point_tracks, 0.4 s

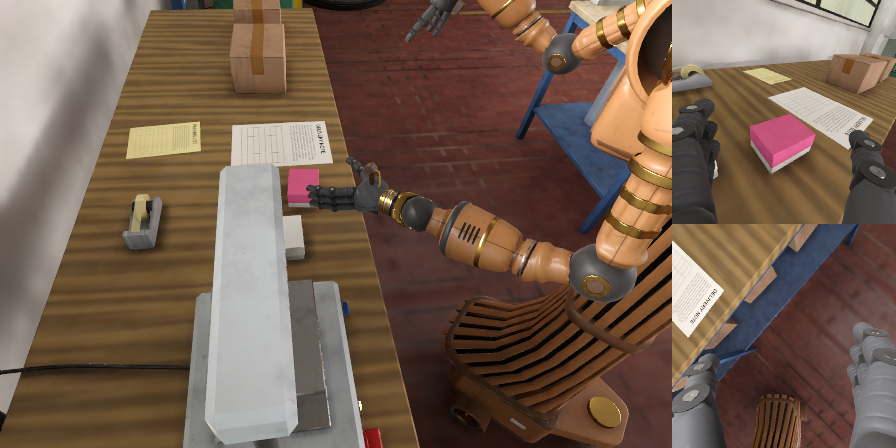R 254 -573 1226, -44 51 74, 56 -49 67, 126, tips 0 -75 145, 23 74 147, 0 74 147, -23 74 147. L -6 -110 995, -79 -38 47, 60 -62 50, 126, tips 0 76 145, 23 -74 147, 0 -74 147, -23 -74 147. Camera 807, 4 -65 -76
0: (446.3, -6.8, 1.137)
1: (409.7, 34.9, 1.178)
2: (430.4, 26.1, 1.275)
3: (0.000, -0.075, 0.145)
4: (0.023, 0.074, 0.147)
5: (0.000, 0.074, 0.147)
6: (-0.023, 0.074, 0.147)
10: (374.4, 194.8, 0.938)
11: (350.2, 160.8, 1.032)
12: (313.7, 195.3, 0.958)
13: (0.000, 0.076, 0.145)
14: (0.023, -0.074, 0.147)
15: (0.000, -0.074, 0.147)
16: (-0.023, -0.074, 0.147)

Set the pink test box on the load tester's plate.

0: (446.2, -6.8, 1.137)
1: (409.6, 35.0, 1.177)
2: (430.3, 26.2, 1.275)
10: (374.6, 184.4, 0.991)
11: (340.3, 155.8, 1.071)
12: (316.7, 192.7, 0.984)
